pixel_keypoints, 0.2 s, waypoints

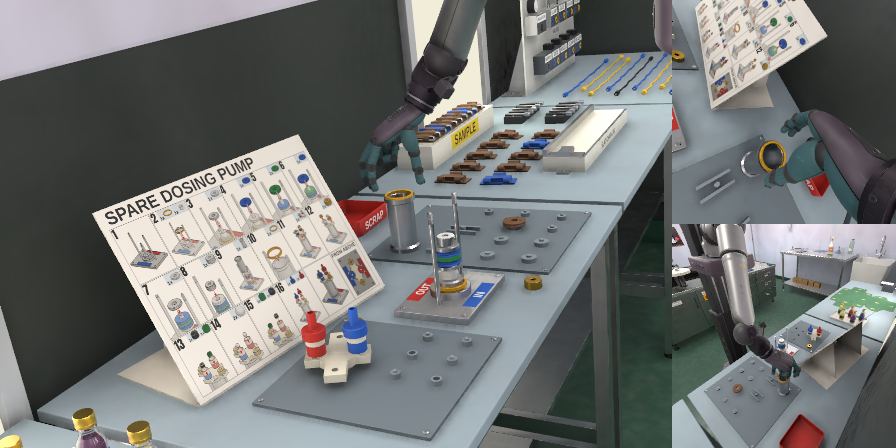R 112 -81 1509, 13 94 32, -99 16 -4, 72, tips 15 5 127, 23 90 125, 6 93 125, -10 40 66, -22 39 60. Base. Camera 1369, -13 -94 -32

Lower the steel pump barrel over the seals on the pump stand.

R554357505584445505538455505t500499497i500498500m500497500r500500500l501500499 B500500500
